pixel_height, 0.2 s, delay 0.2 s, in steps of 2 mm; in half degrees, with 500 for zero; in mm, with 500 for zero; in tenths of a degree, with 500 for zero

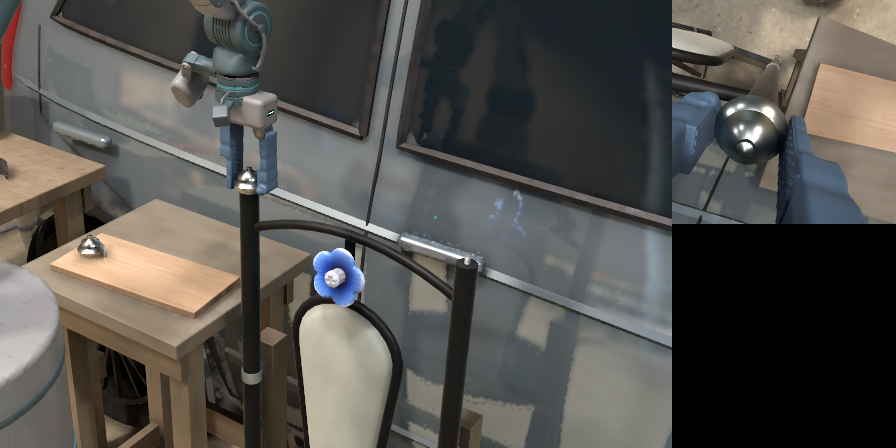R -136 629 1357, -2 100 -2, -85 -1 52, 46. Base. Camera 1623, 1 46 89, 100 -3 0

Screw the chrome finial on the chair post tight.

R248177497499607497490 B500500500
